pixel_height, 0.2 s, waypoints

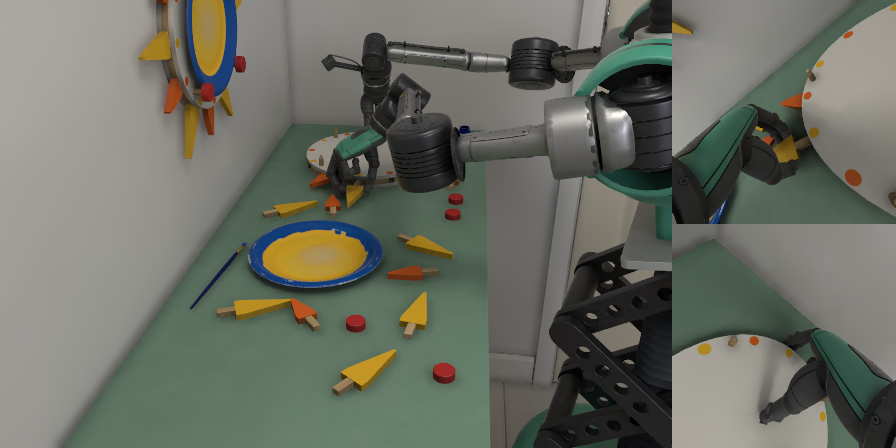R 69 568 1545, -3 98 -18, 17 19 97, 96, tips 16 -12 123, 24 106 124, 6 106 125, -10 40 66, -21 39 60. L 23 580 1284, 0 100 -2, 99 0 -11, 32, tips 15 -22 124, 24 -70 126, 6 -69 125, -11 -43 56, -22 -42 51. Base. Camera 603, -1 46 89, 100 3 0

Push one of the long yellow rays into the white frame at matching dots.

R371134035t500500501i500500500m500499500r500500499l500500500 L354184022500500500486t501485497i499507499m500508497r500500500l501500500 B500500500
